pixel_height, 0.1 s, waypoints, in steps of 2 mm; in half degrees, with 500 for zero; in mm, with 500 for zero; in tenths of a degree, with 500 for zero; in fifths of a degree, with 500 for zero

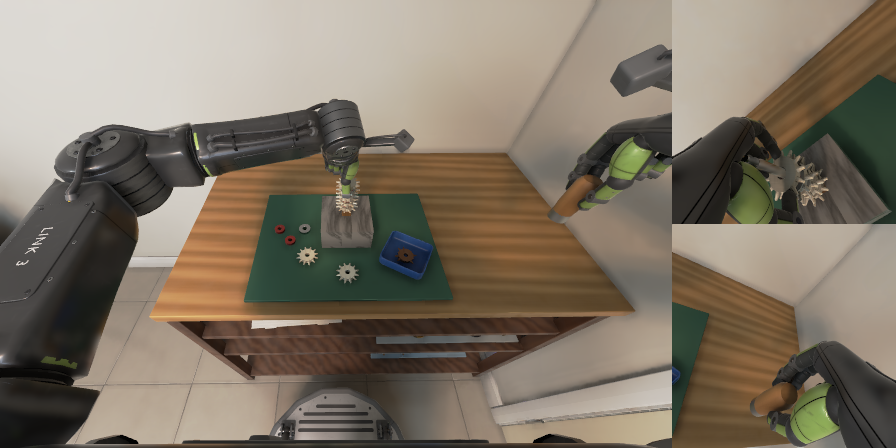R 357 240 270, -1 100 0, 40 0 91, 19, tips 14 28 124, 24 65 126, 6 60 124, -10 43 56, -22 42 51. L 26 381 453, 0 100 0, -5 0 -100, 25, tips 16 -19 107, 16 -73 108, 6 -45 63, -10 -42 57, -22 -41 52. Base. Head 0 49. Camera 1349, 0 75 66, 100 0 0

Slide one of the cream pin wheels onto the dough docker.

R584192555500501500486t504522493i498485495m501495499r500500500l500500500 L347185485500500501511t499507503i499491503m500501509r500502508l501502507 B500500500 E505496
